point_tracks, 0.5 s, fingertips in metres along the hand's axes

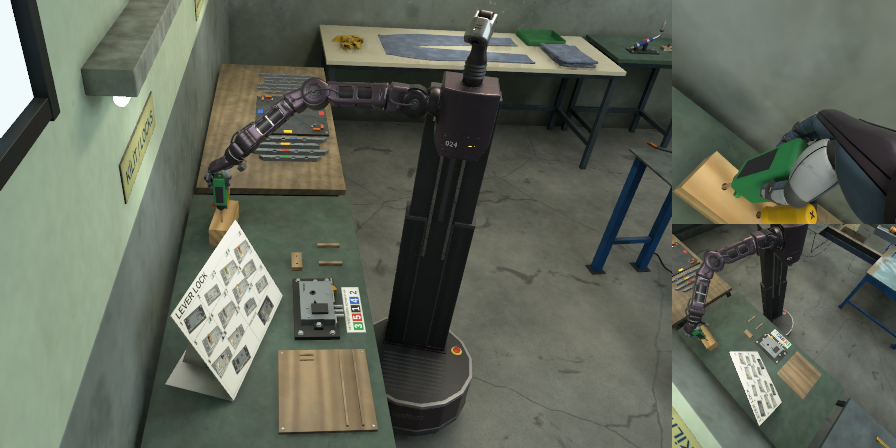R -391 -127 1963, -7 75 66, -100 -6 -4, 36, tips 13 14 105, 18 62 106, 4 63 106, -11 63 101, -23 58 92. Base. Camera 1270, 7 -81 -58
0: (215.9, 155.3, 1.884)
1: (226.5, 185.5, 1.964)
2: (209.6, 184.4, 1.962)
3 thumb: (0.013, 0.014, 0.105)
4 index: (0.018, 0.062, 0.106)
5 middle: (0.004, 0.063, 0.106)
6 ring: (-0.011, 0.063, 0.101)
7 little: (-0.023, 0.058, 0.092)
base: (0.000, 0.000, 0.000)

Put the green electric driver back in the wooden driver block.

0: (216.2, 163.4, 1.900)
1: (224.4, 192.8, 1.980)
2: (212.1, 192.0, 1.978)
3 thumb: (0.014, 0.047, 0.094)
4 index: (0.017, 0.044, 0.101)
5 middle: (0.004, 0.052, 0.102)
6 ring: (-0.011, 0.058, 0.101)
